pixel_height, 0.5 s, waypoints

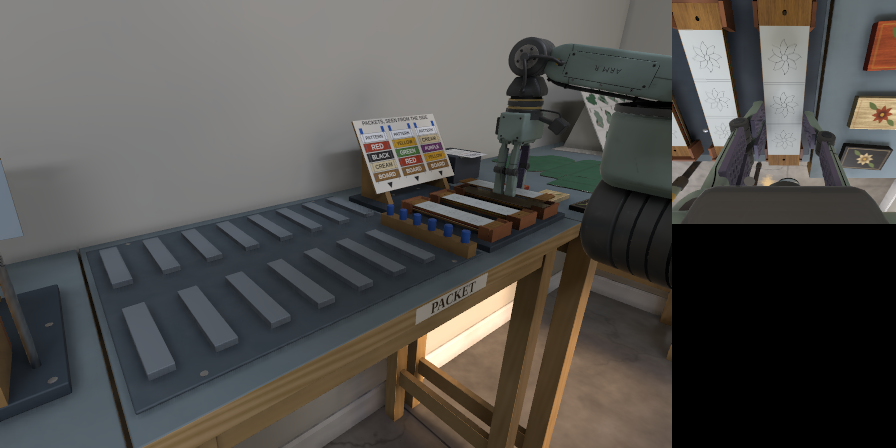R 372 211 776, 0 100 0, 80 0 60, 45. Base. Camera 260, 0 36 93, 100 1 0

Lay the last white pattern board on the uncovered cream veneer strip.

R510191032500500500515 B500500500
